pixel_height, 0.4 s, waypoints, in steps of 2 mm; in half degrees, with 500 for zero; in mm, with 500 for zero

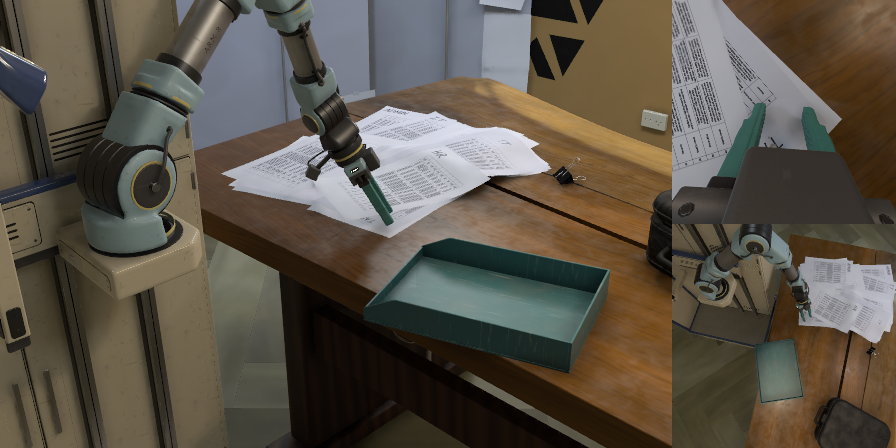R 73 750 1553, 48 88 -1, -2 0 -100, 38. Camera 1520, -2 44 90, 100 4 0

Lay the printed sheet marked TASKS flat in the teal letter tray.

R386216381
